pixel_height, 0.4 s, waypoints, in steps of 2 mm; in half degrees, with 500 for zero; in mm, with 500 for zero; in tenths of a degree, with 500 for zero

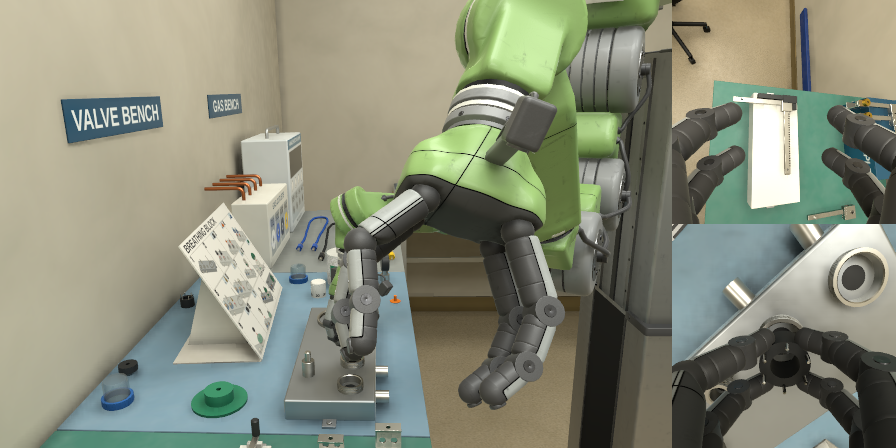R 15 468 915, -5 100 -7, -69 -8 -72, 13, tips 19 -14 146, 18 16 146, -18 17 146, -18 -16 146. L 45 154 274, -36 77 -53, -93 -36 11, 61, tips 18 39 146, 18 -38 147, -18 -38 147, -18 39 147. Base. Camera 1407, -1 25 97, 100 3 0

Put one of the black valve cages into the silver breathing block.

R351340468500501501487t500508497i500488495m500489496r500512495 L422358627500500500501t500500500i500500500m500500500r500499500 B500500500
